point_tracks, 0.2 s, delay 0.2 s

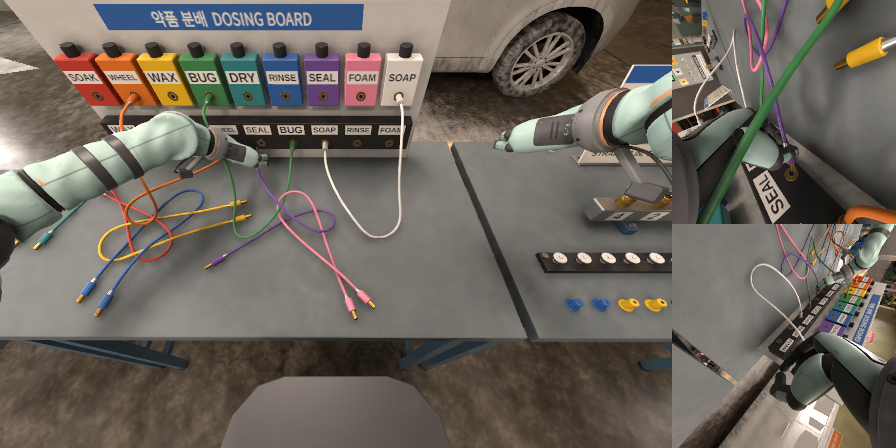R 300 -130 405, 41 -21 89, -91 -9 40, 0, tips 15 32 90, 15 48 92, 6 37 62. L -207 -170 633, -3 -29 96, -95 -29 -12, 3, tips 18 -37 103, 14 -55 94, 2 -52 107. Base. Head 0 45. Camera 1329, 0 -59 -81
0: (544.5, 135.2, 0.299)
1: (527.5, 142.4, 0.401)
2: (512.6, 142.9, 0.409)
3: (0.015, 0.032, 0.090)
4: (0.015, 0.048, 0.092)
5: (0.006, 0.037, 0.062)
10: (236.9, 157.5, 0.518)
11: (248.7, 154.4, 0.631)
12: (257.9, 157.3, 0.634)
13: (0.018, -0.037, 0.103)
14: (0.014, -0.055, 0.094)
15: (0.002, -0.052, 0.107)
base: (0.000, 0.000, 0.000)
head: (0.000, 0.785)

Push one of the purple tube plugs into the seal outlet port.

0: (544.9, 135.4, 0.299)
1: (527.8, 142.5, 0.401)
2: (512.8, 143.0, 0.409)
3: (0.015, 0.031, 0.091)
4: (0.016, 0.047, 0.091)
10: (237.2, 157.2, 0.520)
11: (249.7, 154.2, 0.634)
12: (257.4, 156.8, 0.636)
13: (0.017, -0.063, 0.087)
14: (0.016, -0.046, 0.091)
15: (0.003, -0.041, 0.102)
